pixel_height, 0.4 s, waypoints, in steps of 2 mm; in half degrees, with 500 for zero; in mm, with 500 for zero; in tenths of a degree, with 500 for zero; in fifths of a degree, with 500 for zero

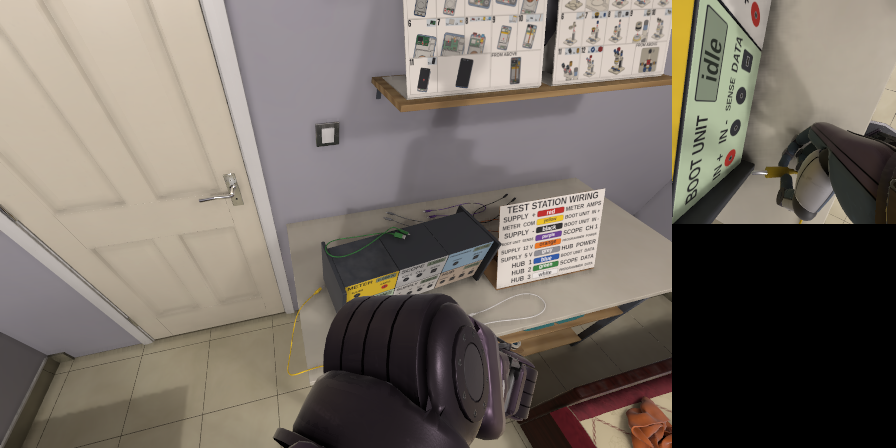R 69 807 352, -88 39 26, 42 90 8, 0, tips 7 29 90, 17 44 91, 6 38 52, -8 37 47, -18 35 43. Base. Head -65 44. Camera 1645, 0 70 71, 100 0 0

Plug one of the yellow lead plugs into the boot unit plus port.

R355328419500500500501t505506498i501493495r500499500l501499501 B500500500
